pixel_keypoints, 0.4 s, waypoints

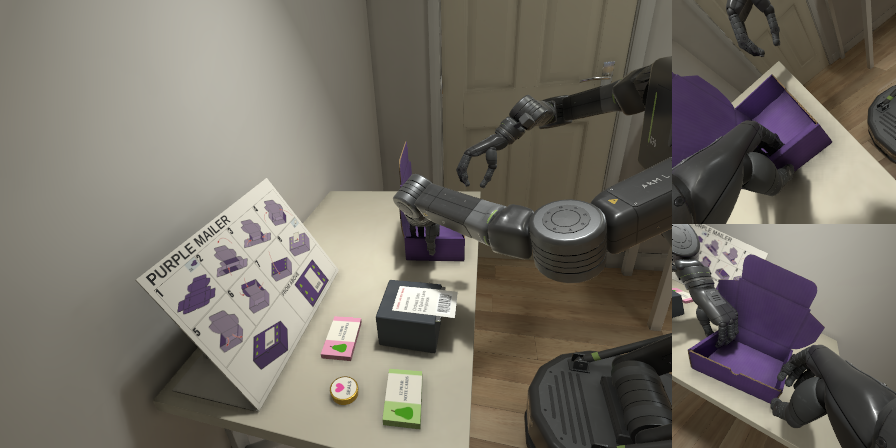R 388 -116 1058, -8 97 23, -96 -14 24, 26, tips 15 26 124, 21 67 125, 4 67 125, -12 68 121, -27 71 109. L 242 64 962, 15 88 45, -33 48 -82, 4, tips 17 -41 122, 21 -60 126, 4 -60 125, -12 -59 120, -27 -57 110. Base. Camera 1382, -14 -88 -45

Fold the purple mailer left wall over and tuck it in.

R625359596631420577612419582t500499500i500500500m500500500l500500500 L592475502593541505595536499t499486495i500510497m500503499r500500499l500502499 B500500500
